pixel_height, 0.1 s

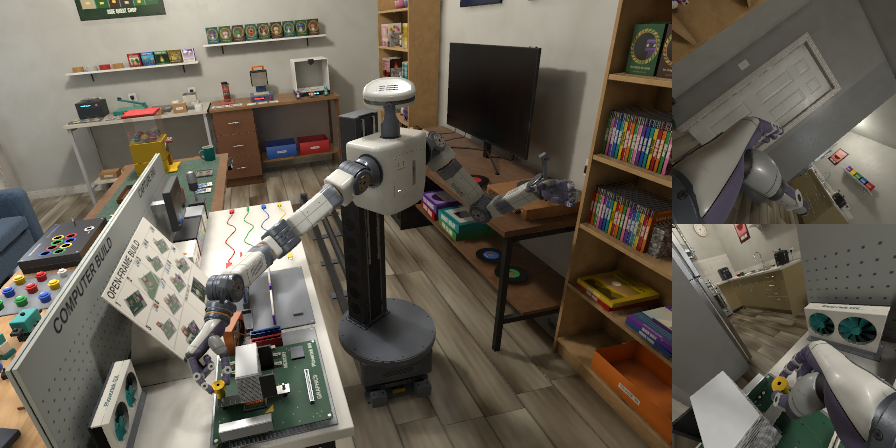R -300 664 649, 45 62 -64, -81 -1 -58, 9, tips 15 30 124, 15 64 125, 6 45 63, -10 43 56, -22 42 51. L 588 490 1145, -73 -17 -66, -68 19 70, 96, tips 15 12 123, 21 -106 124, 4 -106 125, -13 -107 122, -28 -104 102. Base. Camera 740, -3 43 90, 100 8 0

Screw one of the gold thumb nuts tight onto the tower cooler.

R218382078500500500491t501513496i502486496m500500500r500500500l500500500 L549190250 B500500500
